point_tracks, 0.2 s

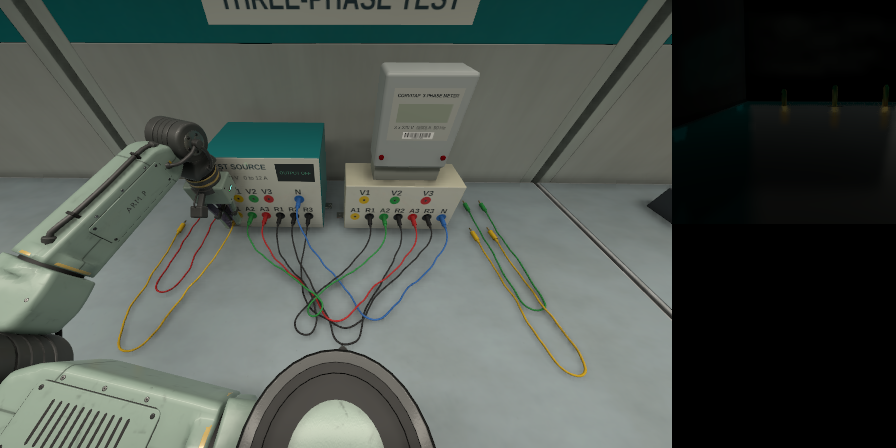R -277 -15 600, 0 55 84, 100 1 -1, 11. Base. Head 0 46. Camera 486, 0 -70 -72
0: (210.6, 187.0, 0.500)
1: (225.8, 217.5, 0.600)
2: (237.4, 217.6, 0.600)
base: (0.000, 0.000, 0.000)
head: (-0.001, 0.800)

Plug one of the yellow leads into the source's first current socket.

0: (212.3, 184.5, 0.507)
1: (229.2, 214.6, 0.608)
2: (236.6, 214.7, 0.608)
